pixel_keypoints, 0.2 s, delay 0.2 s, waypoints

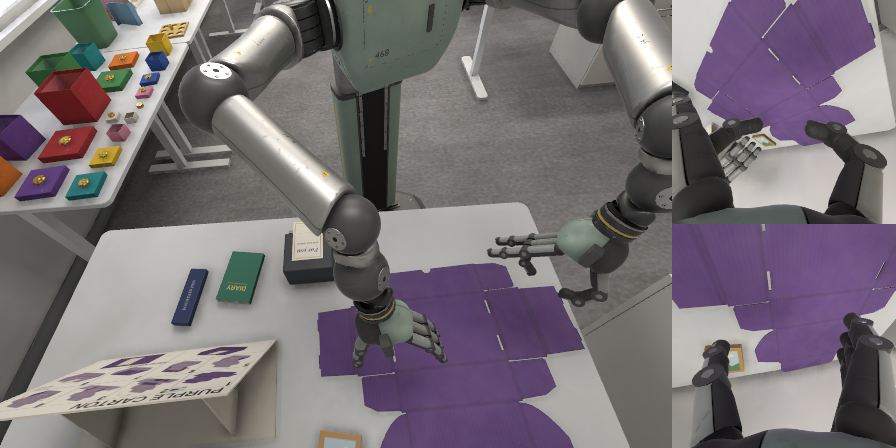R 111 233 601, 33 71 62, 94 -28 -18, 126, tips 0 -75 145, 23 74 147, 0 74 147, -23 74 147. L 372 108 593, -24 69 69, 74 59 -33, 44, tips 0 32 129, 23 -101 131, 0 -30 130, -23 -101 131. Base. Camera 1566, -11 -57 -81

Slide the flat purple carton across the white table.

R544637500521702501600677499i500500500m500500500r500500500 L754542545726624528693604510t500500500i500498498m500500500r500498498 B500500500
